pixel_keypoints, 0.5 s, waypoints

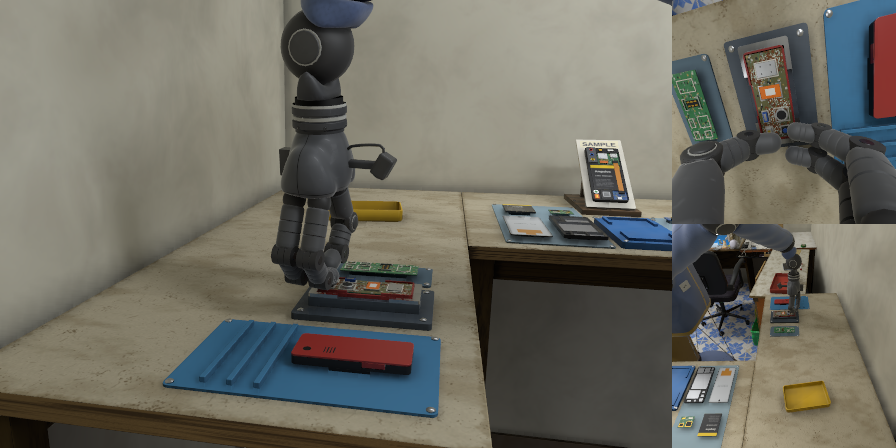R -15 63 669, 2 94 33, -41 31 -86, 5, tips 0 -15 159, 15 13 160, -15 13 160. Camera 251, 1 -97 -23

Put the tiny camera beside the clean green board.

R484441501491578504481592498t500500500i500500500m500500500
